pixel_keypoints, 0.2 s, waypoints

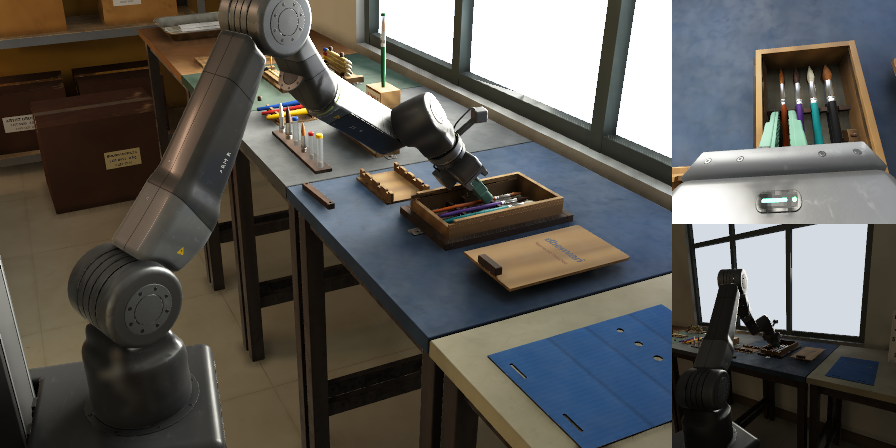R 280 -55 1429, 60 57 56, 40 40 -83, 13. Base. Camera 617, -2 -90 -44

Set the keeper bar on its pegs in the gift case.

R613386495 B500500500
